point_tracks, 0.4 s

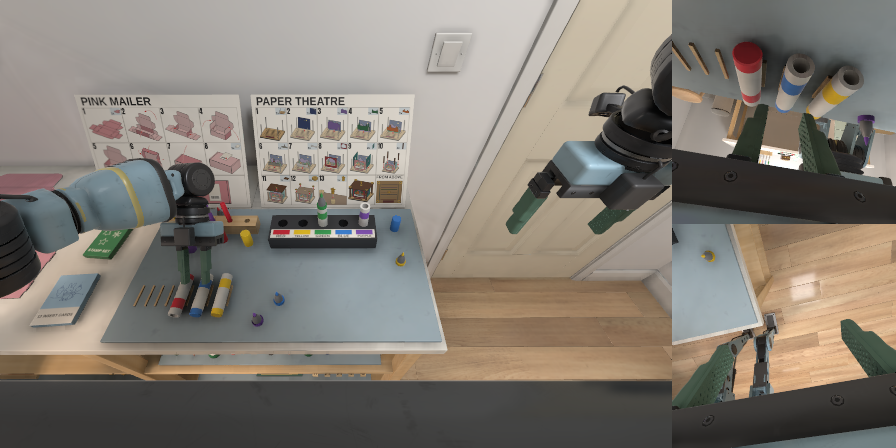R 313 0 390, 0 64 77, 100 0 0, 110. L -302 116 594, 0 99 11, 100 0 0, 33. Base. Head 0 50. Camera 1395, 0 -64 -77
0: (626.2, 151.9, 0.298)
1: (510.8, 222.7, 0.390)
2: (602.7, 223.0, 0.390)
10: (191.8, 221.3, 0.581)
11: (206.9, 276.9, 0.594)
12: (182.4, 276.8, 0.594)
base: (0.000, 0.000, 0.000)
head: (0.000, 0.875)

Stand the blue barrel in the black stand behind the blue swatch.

0: (626.5, 152.0, 0.298)
1: (511.0, 222.8, 0.390)
2: (602.8, 223.1, 0.390)
10: (197.7, 229.3, 0.602)
11: (212.6, 282.8, 0.615)
12: (188.8, 282.9, 0.614)
